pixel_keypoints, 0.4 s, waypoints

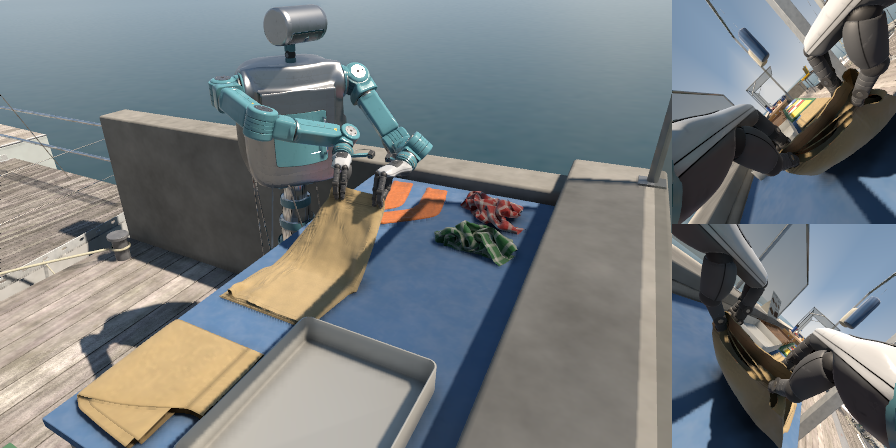R 14 -85 1401, -7 100 -4, -19 -6 -98, 2, tips 16 33 125, 21 50 126, 4 50 127. L 119 -60 1348, -28 96 4, 54 12 83, 0, tips 17 -35 125, 22 -51 126, 3 -48 124. Base. Camera 752, -3 -89 -46

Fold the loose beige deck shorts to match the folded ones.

R504380484502441477502441483t504538482i497474486m501485491 L553390486541453482539450481t503461480i496526486m502509495 B500500500
